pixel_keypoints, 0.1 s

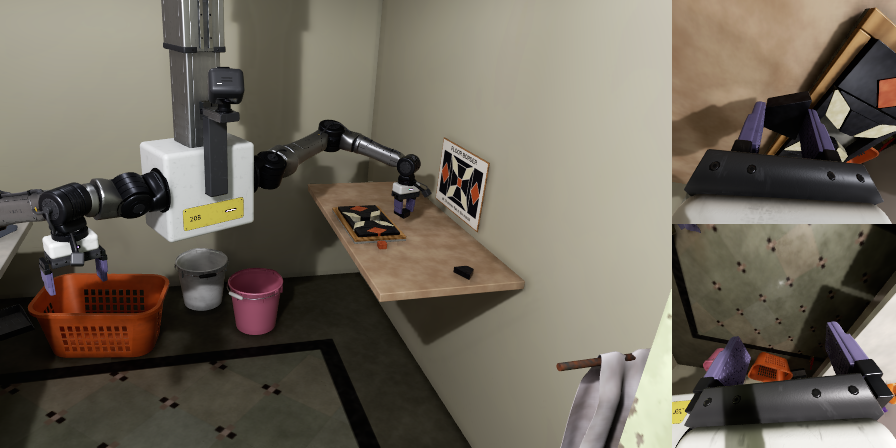R -552 119 1158, -6 92 39, -75 21 -63, 94. L 261 -60 2092, -5 92 39, -86 16 -49, 44. Base. Camera 1636, 6 -92 -39

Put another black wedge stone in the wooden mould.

R234505500 L556430498547476500559474496 B500500500
